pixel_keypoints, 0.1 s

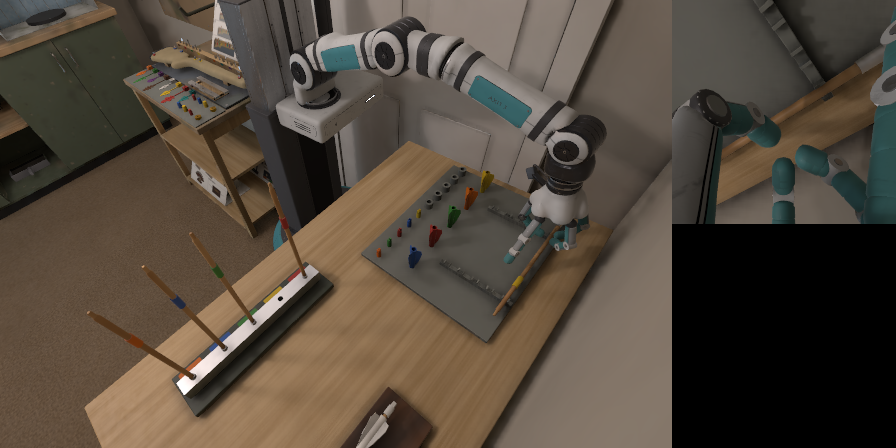R 476 32 765, 22 71 67, 68 38 -63, 19, tips 0 -18 133, 105 -34 136, 10 14 132, -11 14 133, -111 -36 131. Base. Camera 718, -11 -64 -76

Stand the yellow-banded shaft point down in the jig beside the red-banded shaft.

R713474488692528492714540485t500500500i504499496m500500500r500501500l499500499 B500500500
